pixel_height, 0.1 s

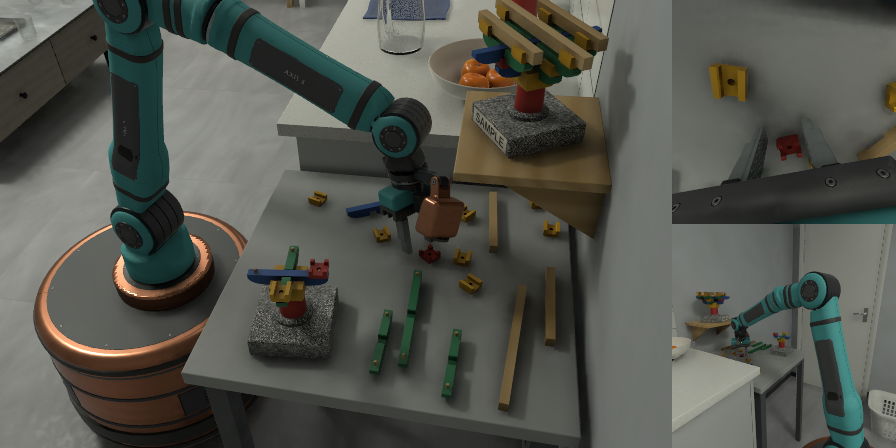R 100 784 887, 12 98 -17, 83 0 56, 42. Base. Camera 805, -4 64 77, 100 7 0

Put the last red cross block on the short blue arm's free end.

R425247018500500500500
